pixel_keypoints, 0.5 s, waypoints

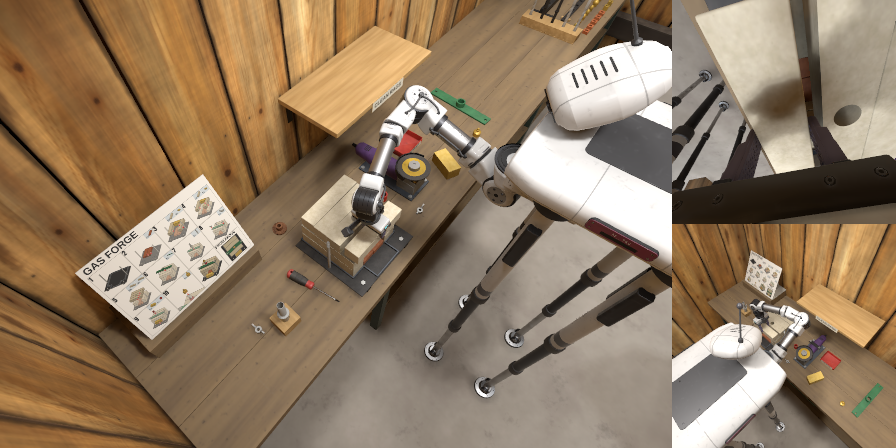R 120 15 1257, 18 34 92, -77 -54 35, 56. Base. Camera 1252, -1 -53 -85

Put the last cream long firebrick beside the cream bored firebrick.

R533489510544516511528501507 B500500500
